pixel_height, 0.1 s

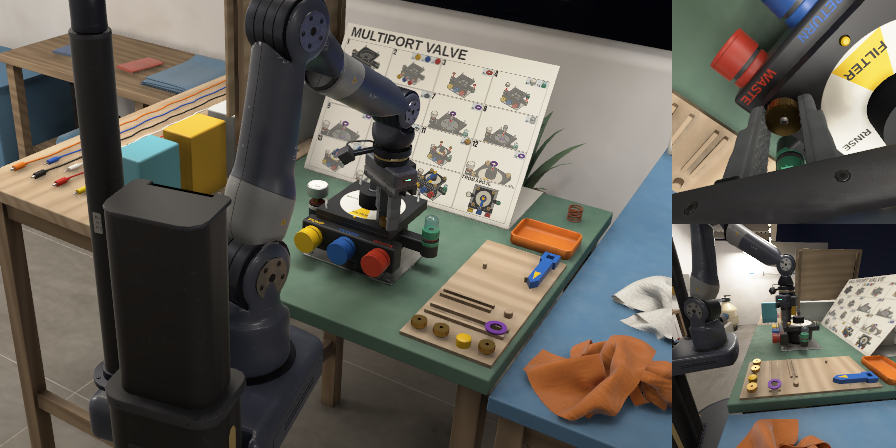R 126 750 1402, 0 100 0, -46 0 89, 25. Base. Camera 870, 2 48 88, 100 -4 0

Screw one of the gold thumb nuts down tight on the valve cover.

R386219120500554500475 B500500500
